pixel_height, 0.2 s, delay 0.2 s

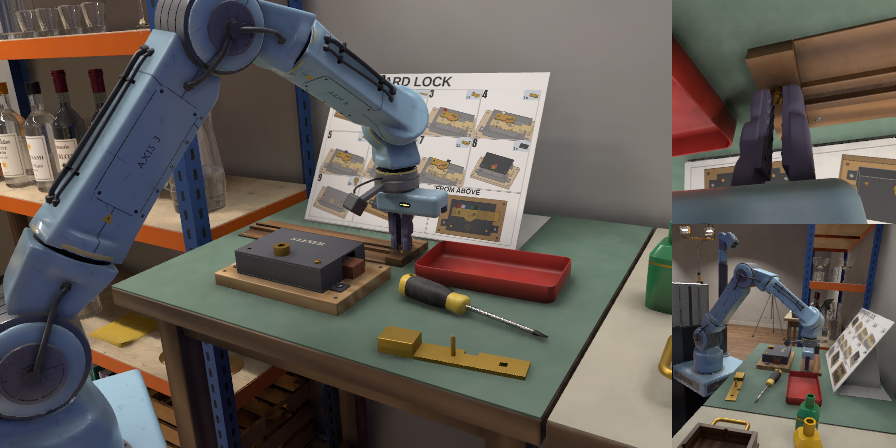R 77 343 910, 0 100 0, -82 0 58, 8. Base. Camera 375, -2 32 95, 100 7 0

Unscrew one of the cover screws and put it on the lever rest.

R399244026500500500492 B500500500
